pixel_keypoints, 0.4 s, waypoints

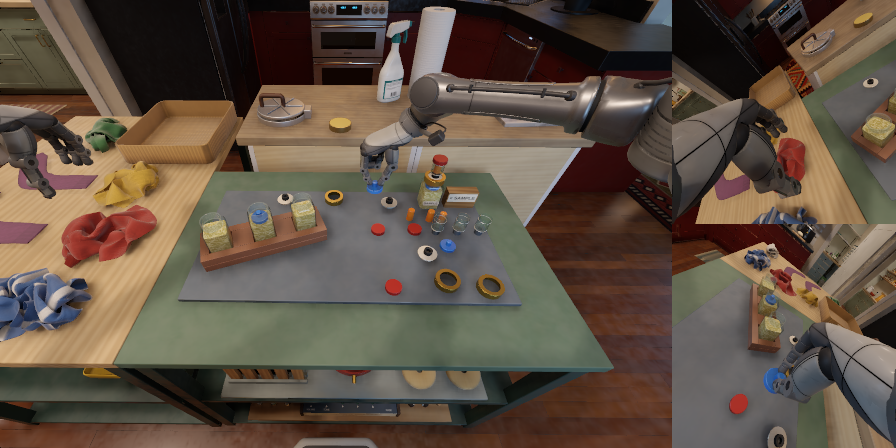R 97 -108 692, 0 70 72, -99 -12 12, 2, tips 16 37 134, 17 63 135, 7 47 71, -11 45 63. L -480 -91 496, -1 70 72, 10 72 -69, 78, tips 11 -4 134, 25 -97 136, 7 -98 135, -11 -98 131. Base. Head 0 46. Camera 600, 0 -69 -72

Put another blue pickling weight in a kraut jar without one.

R475368471481436476476436474t501505499i501495498m500500500r500499501 L176322499216446504245401496t500499500i500500500m500500500r500500500 B500500500
